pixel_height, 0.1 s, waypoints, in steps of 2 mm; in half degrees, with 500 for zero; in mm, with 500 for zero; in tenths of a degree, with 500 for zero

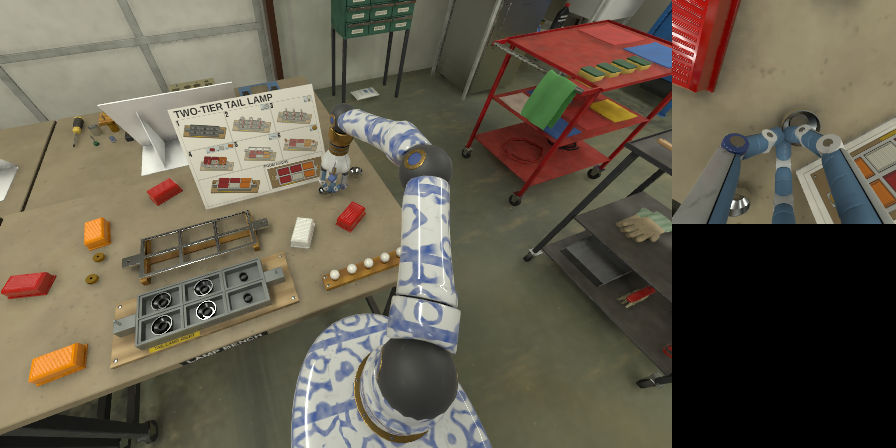R -13 676 673, -13 99 -5, -77 -7 63, 0, tips 0 -8 146, 7 4 146, -7 3 145. Base. Camera 1547, 0 79 61, 100 0 0

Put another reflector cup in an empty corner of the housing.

R331183445500500500501t500508496i486492490m511495494 B500500500
